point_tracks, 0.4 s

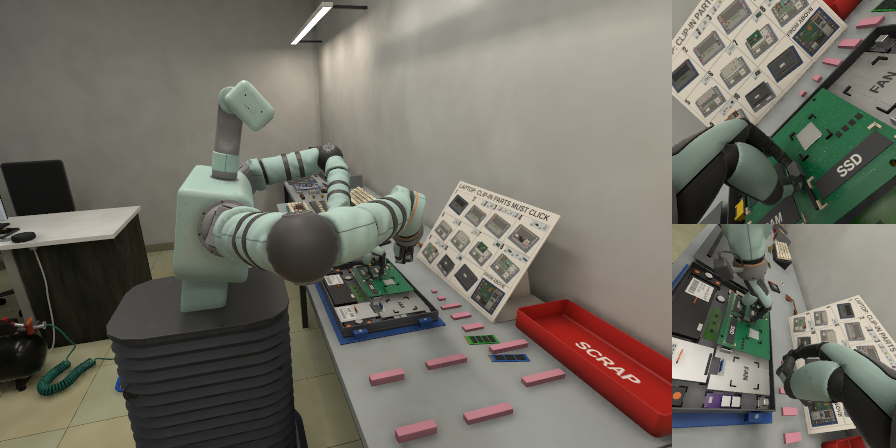R 156 107 830, 3 95 32, 36 -31 88, 0, tips 28 66 80, 24 92 102, 5 34 53. L 117 149 1077, 7 94 32, -96 15 -24, 5, tips 12 -27 104, 13 -51 105, 5 -38 53. Base. Camera 534, -3 -95 -32
0: (404.8, 220.0, 0.792)
1: (402.3, 271.8, 0.822)
2: (404.1, 268.1, 0.839)
3: (0.028, 0.066, 0.080)
4: (0.024, 0.092, 0.102)
5: (0.005, 0.034, 0.053)
10: (373.0, 235.5, 1.038)
11: (370.6, 274.2, 1.074)
12: (378.5, 272.6, 1.080)
13: (0.012, -0.027, 0.104)
14: (0.013, -0.051, 0.105)
15: (0.005, -0.038, 0.053)
base: (0.000, 0.000, 0.000)

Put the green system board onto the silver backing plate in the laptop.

0: (404.7, 219.9, 0.792)
1: (402.3, 271.7, 0.822)
2: (404.0, 268.0, 0.839)
4: (0.024, 0.093, 0.102)
5: (0.005, 0.034, 0.054)
10: (373.7, 237.6, 1.041)
11: (371.8, 276.0, 1.077)
12: (378.1, 274.7, 1.082)
13: (0.017, -0.052, 0.093)
14: (0.018, -0.026, 0.093)
